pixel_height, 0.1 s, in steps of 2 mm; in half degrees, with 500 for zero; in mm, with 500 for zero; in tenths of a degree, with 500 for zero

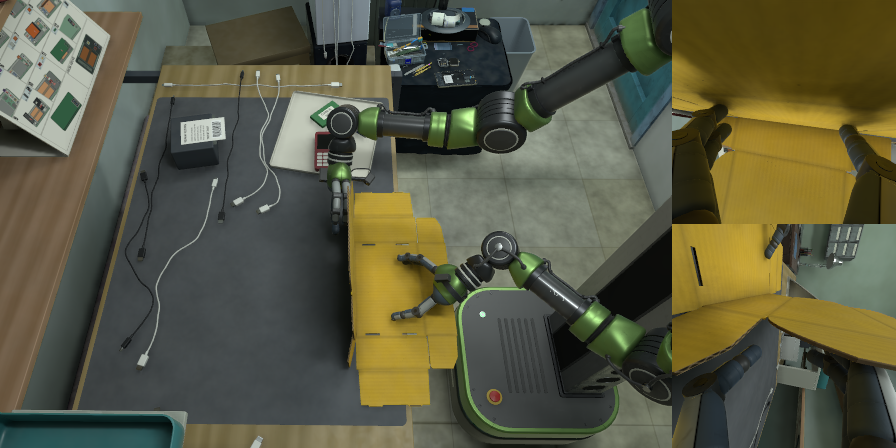R -5 996 589, -2 18 -98, 16 -97 -19, 49, tips 0 -34 146, 12 32 147, -12 32 147. L 139 1071 464, -81 55 20, -20 7 -98, 121, tips 0 71 144, 12 -68 146, -12 -66 147. Base. Camera 1890, -1 86 51, 100 1 0

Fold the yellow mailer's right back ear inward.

R336217433498500504500t500500500i500500500m500500500 L400289402500501497485t500496502i500502501m500501500
